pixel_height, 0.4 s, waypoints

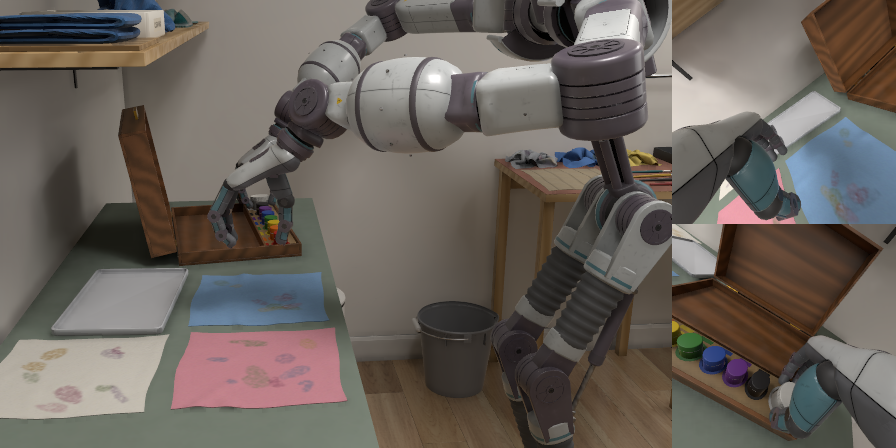R -201 507 1909, 7 100 -4, -97 5 -24, 39, tips 24 28 152, 30 87 154, 6 87 153. L -140 397 1260, 0 100 0, 100 0 -1, 66, tips 21 -15 153, 30 -101 154, 5 -101 154. Base. Camera 553, 0 29 96, 100 0 0

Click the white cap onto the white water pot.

R258197052504501504522t497492501i499509501m500516502 L255234155500500500499t500500500m500500500 B500500500
